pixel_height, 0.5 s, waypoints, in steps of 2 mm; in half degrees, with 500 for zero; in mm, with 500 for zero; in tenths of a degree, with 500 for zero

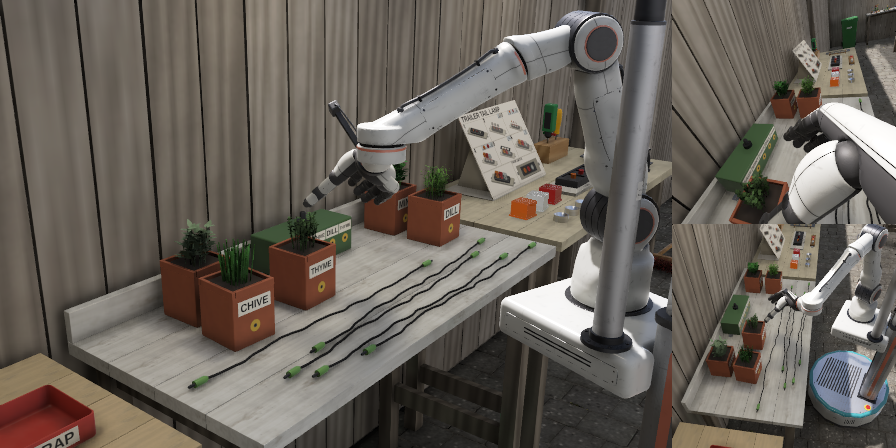R -2 445 1505, -59 67 45, 60 0 80, 136, tips 21 -13 176, 30 146 178, 6 146 178, -18 147 173, -40 145 147. Base. Camera 1573, 0 33 95, 100 0 0

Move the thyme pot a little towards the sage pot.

R336245501500500500500t500500500i500500500m500500500r500500500 B500500500
